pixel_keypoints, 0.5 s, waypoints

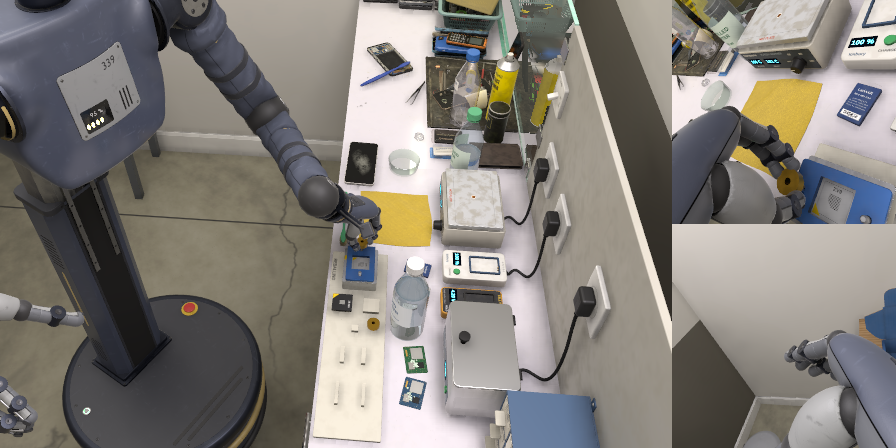R -293 144 676, 83 46 31, -13 71 -69, 96, tips 15 -12 123, 21 106 124, 4 106 125, -13 107 122, -28 104 102. L 53 35 1359, 0 67 74, -70 53 -48, 17, tips 15 -31 124, 24 -62 126, 6 -63 125, -10 -43 56, -22 -41 51. Base. Camera 1097, 1 -68 -74

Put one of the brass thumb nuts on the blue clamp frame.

R117635500 L526466504521531507528523501t502487496i499508498m500506498r500501500l501500500 B500500500
